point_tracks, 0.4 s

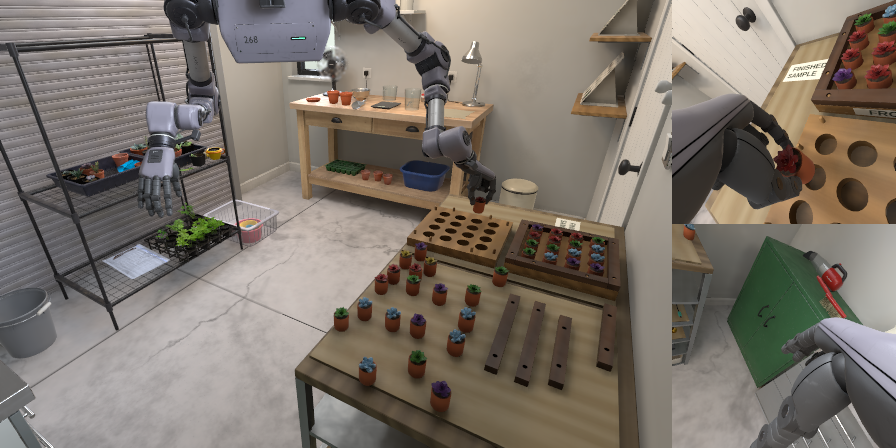R -425 -57 1008, 2 88 47, 6 47 -88, 96, tips 15 -12 123, 26 105 124, 5 106 125, -16 106 122, -40 102 103. L 450 -75 1223, 2 88 47, -95 16 -27, 16, tips 15 -26 124, 22 -68 126, 5 -45 63, -12 -43 55, -28 -39 51. Base. Camera 622, -2 -89 -46
0: (160.5, 156.1, 0.952)
1: (177.7, 192.0, 1.059)
2: (163.7, 210.6, 0.957)
3: (0.015, -0.012, 0.123)
4: (0.026, 0.105, 0.124)
5: (0.005, 0.106, 0.125)
6: (-0.016, 0.106, 0.122)
7: (-0.040, 0.102, 0.103)
10: (484.1, 162.7, 1.167)
11: (473.2, 200.0, 1.218)
12: (482.9, 198.3, 1.228)
13: (0.015, -0.026, 0.124)
14: (0.022, -0.068, 0.126)
15: (0.005, -0.045, 0.063)
16: (-0.012, -0.043, 0.055)
17: (-0.028, -0.039, 0.051)
base: (0.000, 0.000, 0.000)

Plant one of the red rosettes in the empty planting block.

10: (484.7, 162.0, 1.170)
11: (475.8, 198.9, 1.224)
12: (481.4, 198.0, 1.229)
13: (0.017, -0.038, 0.121)
14: (0.021, -0.056, 0.123)
16: (-0.012, -0.043, 0.056)
17: (-0.027, -0.039, 0.051)
